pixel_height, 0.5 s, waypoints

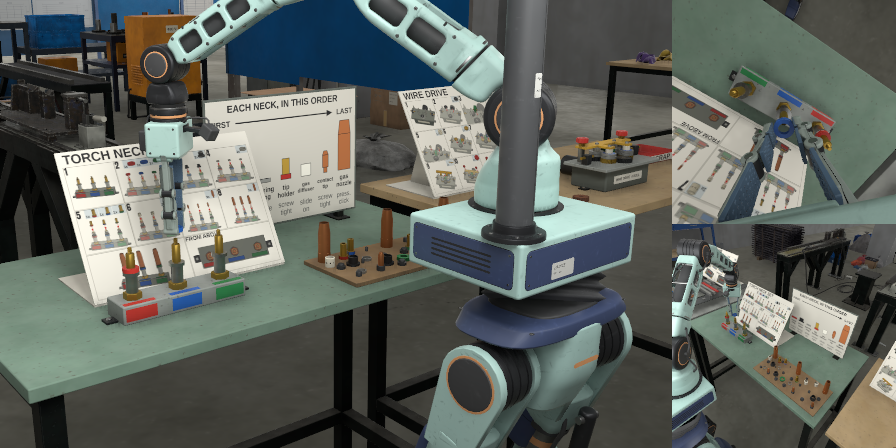R -293 422 1494, 0 100 0, -10 0 -99, 28. Base. Camera 586, 0 28 96, 100 0 0

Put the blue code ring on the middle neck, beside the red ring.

R174229146500500500490 B500500500
